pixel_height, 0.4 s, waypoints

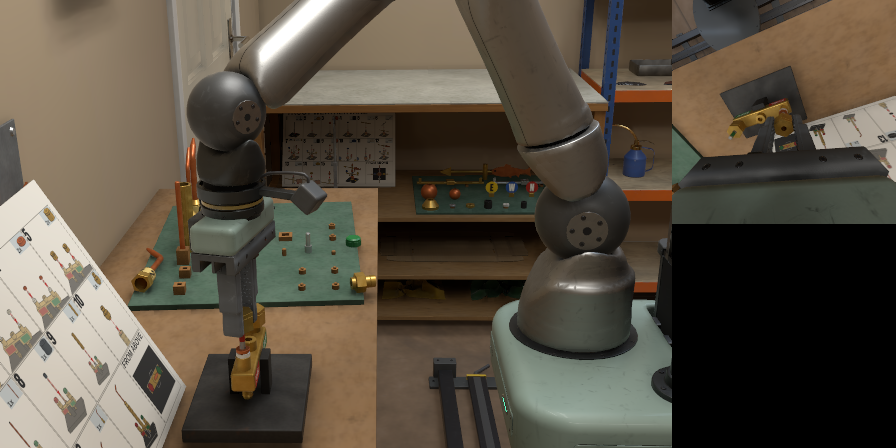R -109 415 844, 1 100 -1, -30 0 -95, 26. Base. Camera 549, -1 35 94, 100 2 0

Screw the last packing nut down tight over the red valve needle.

R240325124500500500474
